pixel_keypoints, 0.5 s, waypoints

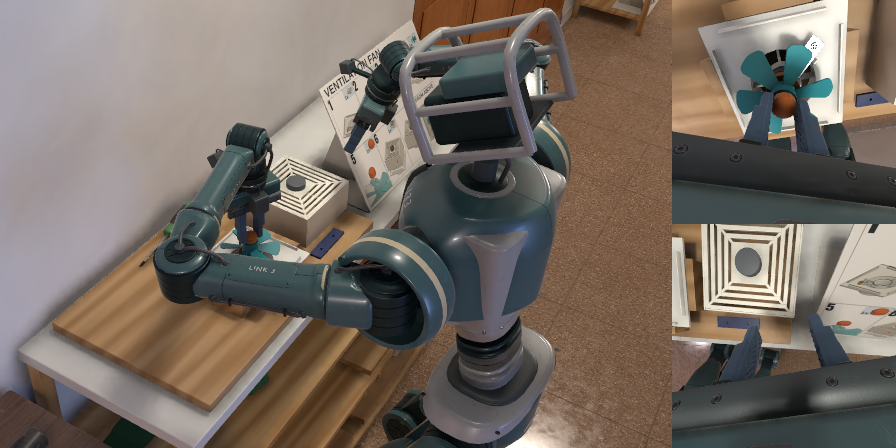R 37 -176 1802, -40 65 65, 25 -60 76, 52. L -164 17 1666, -5 77 64, 80 -35 48, 25. Base. Camera 1220, 6 -77 -63

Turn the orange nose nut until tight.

R542307500 L413437500423518489406506511 B500500500
